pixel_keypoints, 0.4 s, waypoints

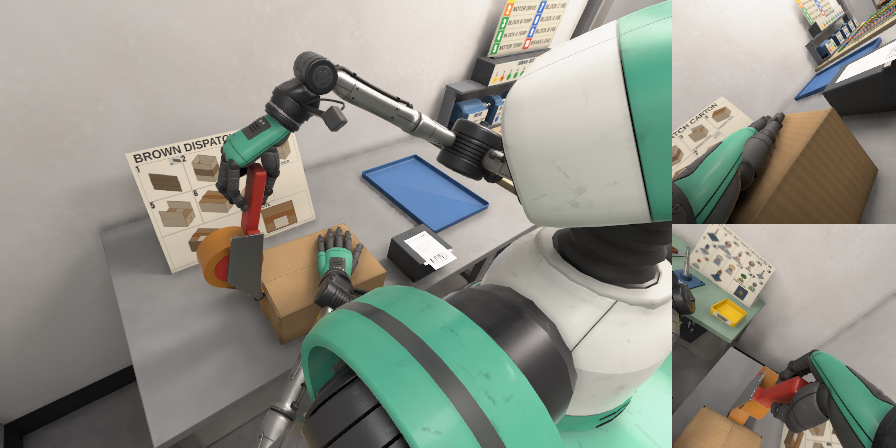R -140 -40 567, -14 77 63, -86 22 -46, 16, tips 15 30 124, 23 61 125, 6 61 124, -10 43 56, -22 42 51. L 10 120 835, -6 39 92, -7 92 -40, 30, tips 56 -104 74, 26 -143 97, 4 -154 102, -18 -145 97, -40 -123 85. Base. Camera 692, 7 -74 -66

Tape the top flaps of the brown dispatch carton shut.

R462345567452445533440445542t503531486i498483494m499485493r500499500l500500500 L506551512501585510502566505t499500501i497507507m500505506r500501502l500500501 B500500500
